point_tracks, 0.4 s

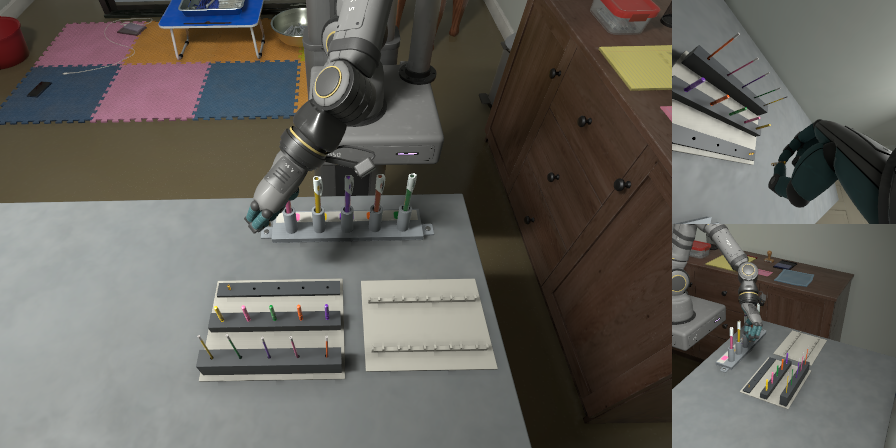R -104 -3 605, -33 48 81, -58 58 -58, 0, tips 15 31 90, 16 45 92, 6 36 60. Base. Camera 602, -2 -62 -79
0: (283.1, 173.7, 0.508)
1: (269.1, 217.1, 0.611)
2: (259.9, 224.9, 0.600)
3: (0.015, 0.031, 0.090)
4: (0.016, 0.045, 0.092)
5: (0.006, 0.036, 0.060)
base: (0.000, 0.000, 0.000)

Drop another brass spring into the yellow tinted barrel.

0: (323.3, 118.7, 0.518)
1: (301.8, 171.5, 0.620)
2: (294.3, 178.9, 0.608)
4: (0.016, 0.044, 0.092)
